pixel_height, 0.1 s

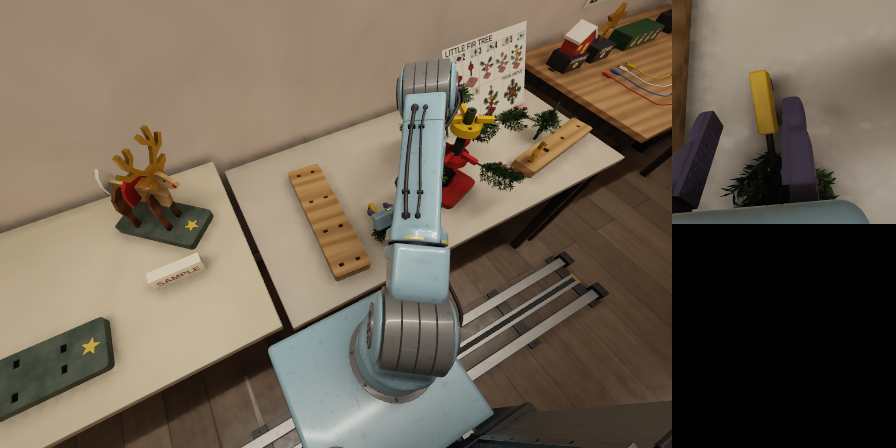R 148 749 558, -37 57 74, 89 -1 46, 44. Base. Camera 810, 0 83 55, 100 0 0

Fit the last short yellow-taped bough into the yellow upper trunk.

R379207045500501501500 B500500500
